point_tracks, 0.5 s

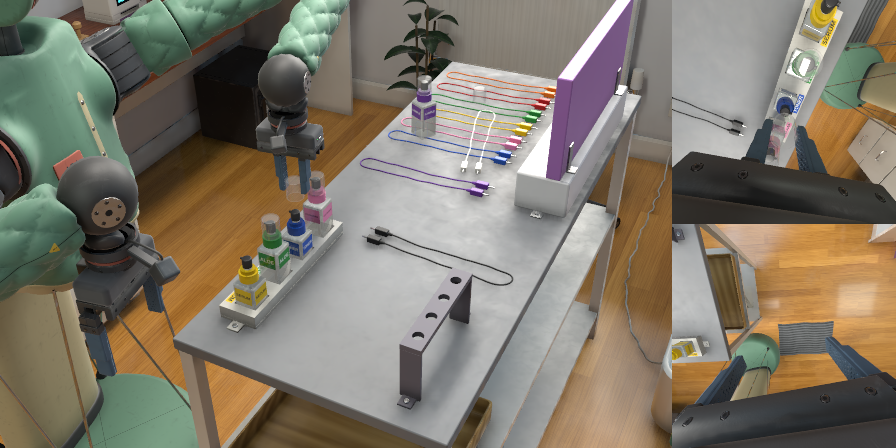R -258 138 1057, 4 82 58, -32 56 -76, 110. L -76 -73 1531, 5 81 58, -93 -18 33, 32. Base. Camera 998, -4 -82 -58
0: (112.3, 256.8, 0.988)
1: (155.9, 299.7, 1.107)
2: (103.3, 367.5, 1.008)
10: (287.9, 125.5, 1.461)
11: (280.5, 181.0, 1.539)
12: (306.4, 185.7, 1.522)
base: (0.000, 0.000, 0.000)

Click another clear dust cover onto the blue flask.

0: (112.1, 257.0, 0.988)
1: (155.7, 299.9, 1.107)
2: (103.1, 367.7, 1.008)
10: (285.4, 129.2, 1.459)
11: (280.5, 185.1, 1.535)
12: (301.5, 188.9, 1.521)
